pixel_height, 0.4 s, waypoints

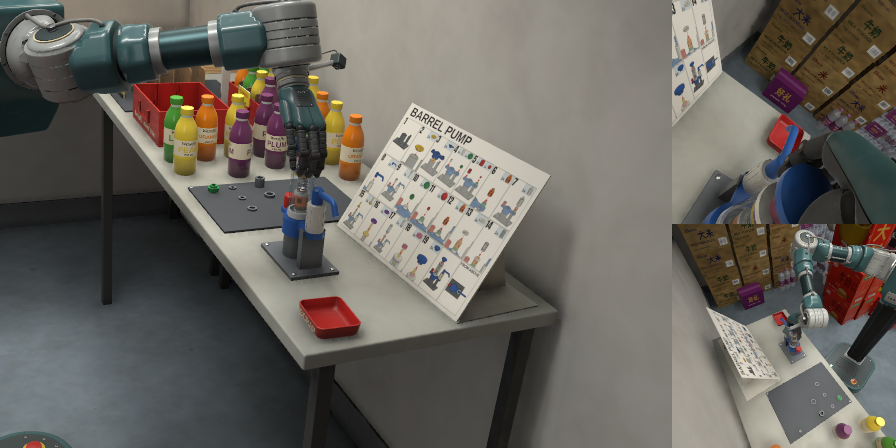R 5 567 1548, 0 100 0, 41 0 -91, 61, tips 15 9 124, 21 84 126, 4 85 125, -13 84 122, -28 87 109. Base. Camera 763, 4 40 91, 99 -11 0

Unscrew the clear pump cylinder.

R305162196500500500473t500515500i500486500m500486500r500486500l500487500 B500500500
